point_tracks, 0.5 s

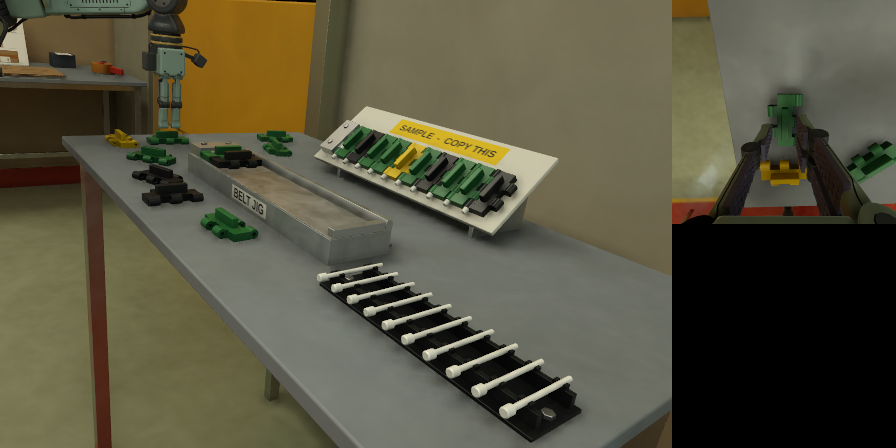R -371 -232 1162, -11 94 33, 56 33 -76, 30. Base. Camera 269, 11 -94 -34
0: (165.7, 60.0, 1.122)
1: (161.9, 115.1, 1.180)
2: (169.1, 119.1, 1.143)
base: (0.000, 0.000, 0.000)

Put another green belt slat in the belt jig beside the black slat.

0: (165.8, 64.4, 1.124)
1: (162.9, 119.4, 1.180)
2: (168.8, 122.9, 1.149)
